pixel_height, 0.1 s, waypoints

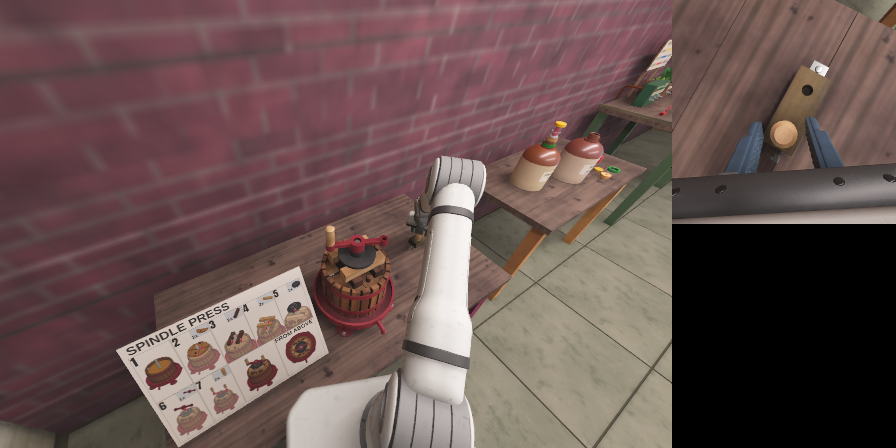R 348 760 755, 19 91 38, 90 0 -44, 43. Base. Camera 833, 0 69 73, 100 0 0

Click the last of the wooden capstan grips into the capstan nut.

R418232060500499500500 B500500500
